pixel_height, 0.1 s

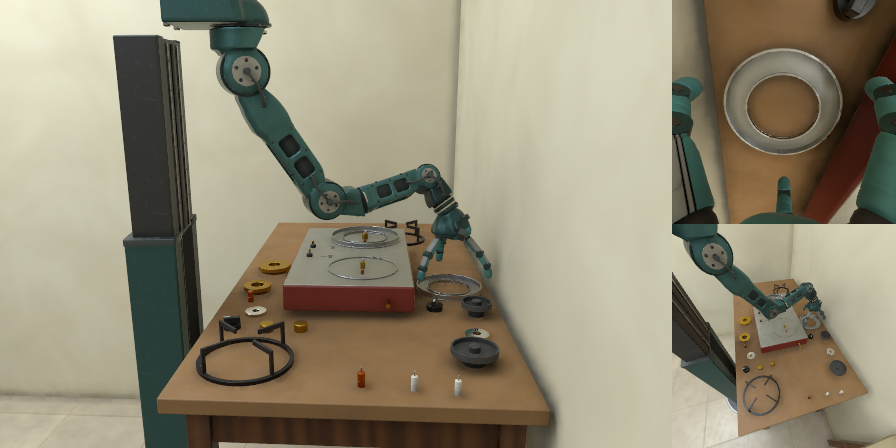R 283 476 1393, 0 100 0, -91 0 42, 148, tips 0 -98 144, 84 49 145, -84 48 145. Base. Camera 527, 0 24 97, 100 1 0

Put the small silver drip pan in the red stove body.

R448273041500500499500t500500500i500500500m500501500 B500500500
